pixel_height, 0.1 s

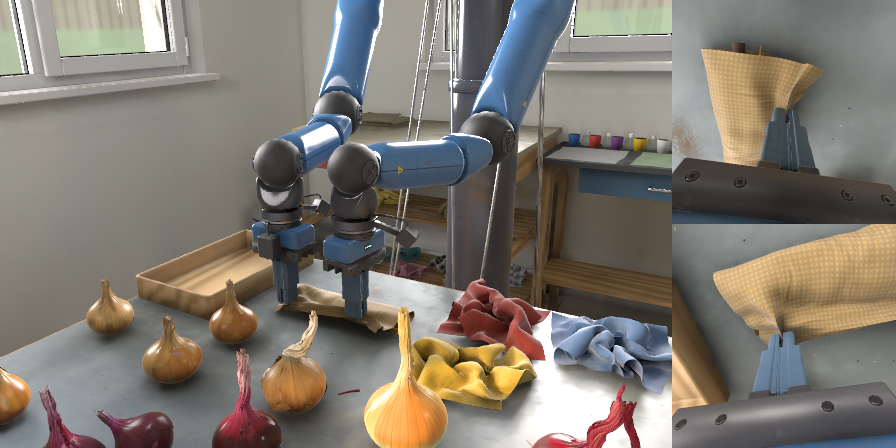R -96 412 897, 0 100 0, 83 0 -56, 2. L 17 411 834, -1 100 0, -64 -1 -77, 2. Base. Camera 452, -1 31 95, 100 3 0

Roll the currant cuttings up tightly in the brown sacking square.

R289284054499500501501 L357297055499500501501 B500500500
